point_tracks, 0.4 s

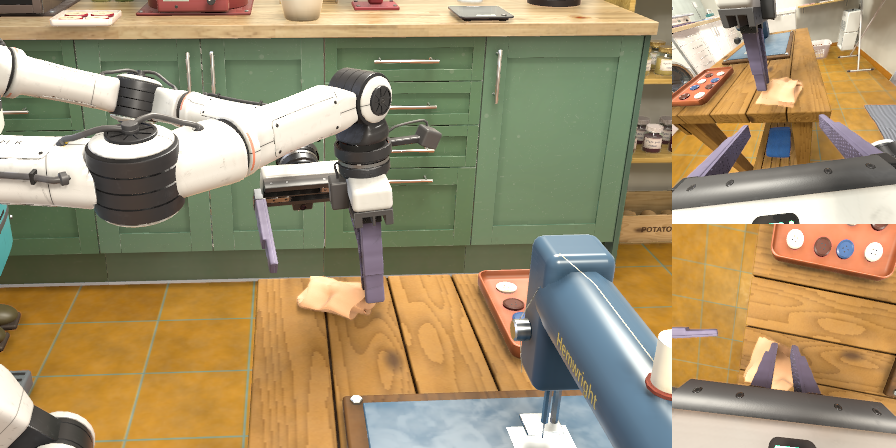R 48 82 1064, 8 90 43, 11 42 -90, 25. L -24 49 1187, 20 79 -57, -97 9 -21, 128. Camera 1325, 0 -92 -40
0: (365.8, 202.3, 1.012)
1: (369.1, 277.1, 1.084)
2: (374.1, 293.8, 1.044)
10: (304.4, 192.9, 1.256)
11: (269.0, 261.3, 1.172)
12: (367.5, 251.1, 1.202)

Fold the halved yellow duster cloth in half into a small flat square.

0: (365.9, 212.2, 1.018)
1: (369.2, 286.0, 1.090)
2: (374.2, 303.0, 1.049)
10: (304.4, 192.9, 1.256)
11: (269.0, 261.4, 1.172)
12: (367.5, 251.1, 1.202)
